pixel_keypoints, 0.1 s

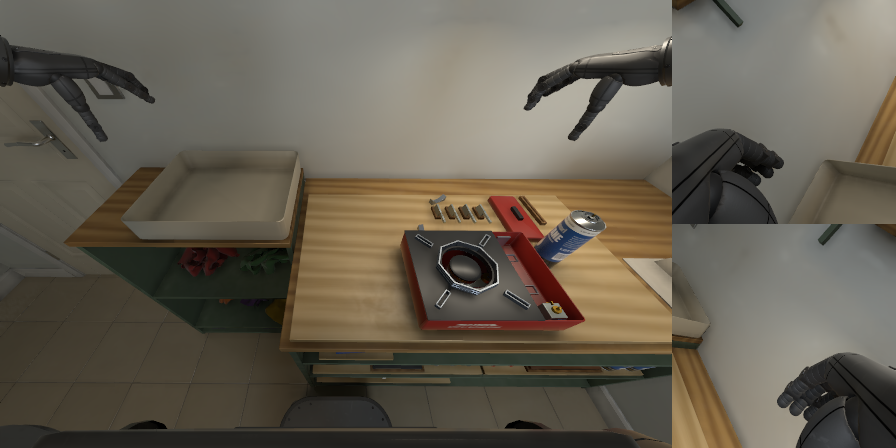R 359 -184 380, -16 44 88, -51 -80 31, 71, tips 6 -12 102, 17 71 105, 3 73 105, -11 77 102, -23 76 91. L -358 -184 380, 16 44 88, -50 81 -31, 81, tips 13 11 103, 17 -89 104, 3 -90 105, -11 -90 102, -23 -87 86. Base. Head 0 48. Camera 567, 0 -67 -74

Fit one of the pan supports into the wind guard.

R807211501733366499687311503t504500501i501509501m501507501r501477492l501486500 L194209499266367499313309500t500500501i500501500m500500500r500500501l500500499 B500500500
